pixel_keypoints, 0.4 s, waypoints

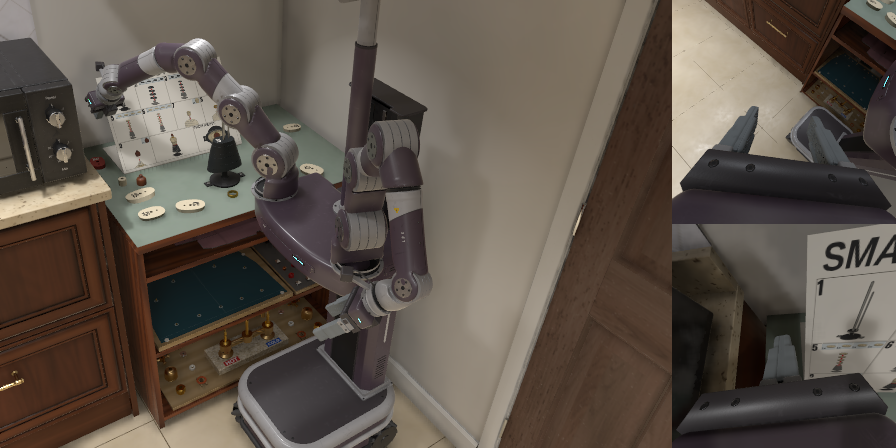R -722 -336 1935, -52 28 81, 73 -35 59, 0. L -18 205 1343, -73 40 56, 32 -52 79, 69. Base. Camera 1884, 7 -81 -58

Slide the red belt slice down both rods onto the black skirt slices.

R270317512260345513266342512 L533615500497624500484664500 B500500500
